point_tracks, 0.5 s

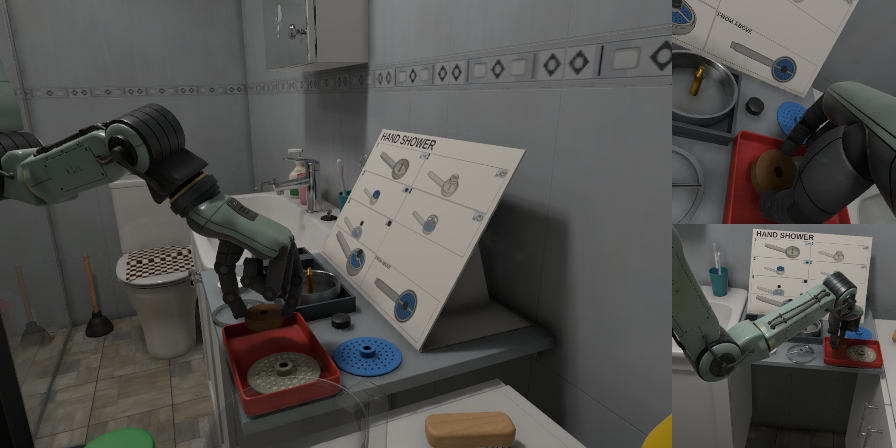R -99 113 619, 2 96 28, 100 -1 -4, 29, tips 19 23 148, 20 89 150, 8 54 76, -13 52 67. Base. Camera 342, -2 -96 -28
0: (256.6, 221.0, 0.586)
1: (244.7, 305.1, 0.620)
2: (280.3, 305.1, 0.618)
3: (0.019, 0.023, 0.148)
4: (0.020, 0.089, 0.150)
5: (0.008, 0.054, 0.076)
6: (-0.013, 0.052, 0.067)
base: (0.000, 0.000, 0.000)

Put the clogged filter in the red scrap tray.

0: (258.7, 243.8, 0.594)
1: (252.3, 325.5, 0.629)
2: (276.6, 325.5, 0.627)
3: (0.020, 0.031, 0.147)
4: (0.021, 0.082, 0.149)
